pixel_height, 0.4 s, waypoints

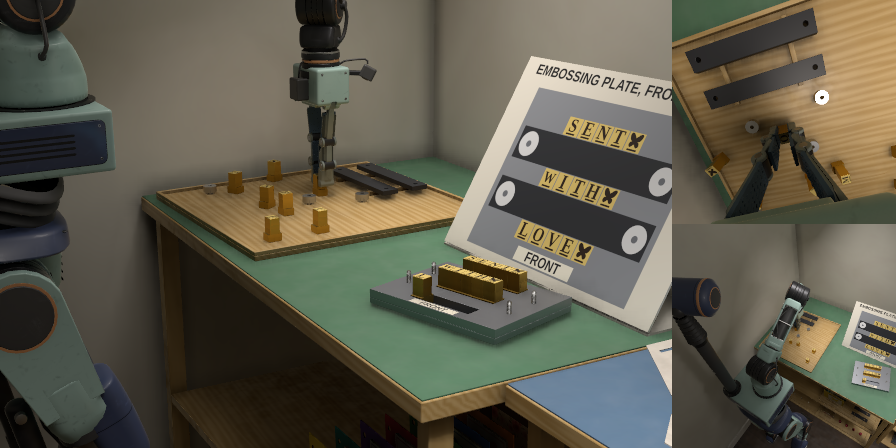R -30 452 1843, 0 100 -1, 46 -1 -89, 15. Base. Camera 498, 0 28 96, 100 2 0

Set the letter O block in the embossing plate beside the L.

R321149087500500500485 B500500500
